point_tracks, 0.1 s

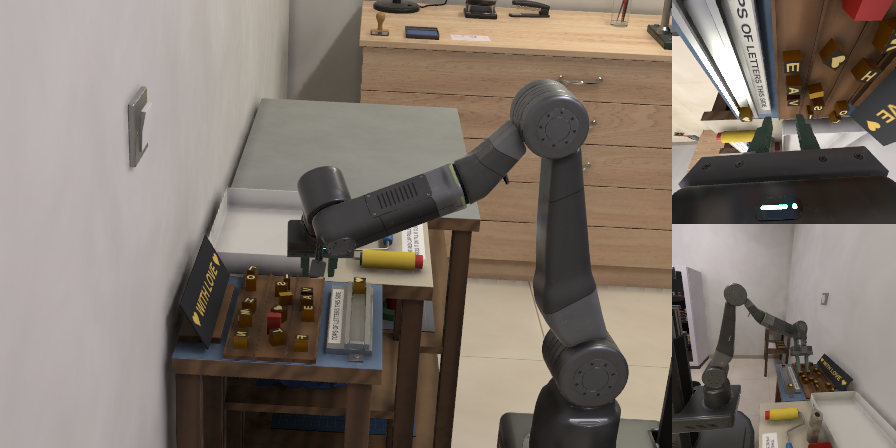R -31 78 1945, -6 55 83, -100 -2 -6, 33. Base. Camera 1711, 4 -92 -39
0: (320.6, 230.3, 1.845)
1: (332.6, 268.1, 1.946)
2: (302.0, 267.5, 1.943)
base: (0.000, 0.000, 0.000)

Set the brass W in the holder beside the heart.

0: (288.3, 239.9, 1.810)
1: (299.6, 276.7, 1.913)
2: (268.5, 276.9, 1.907)
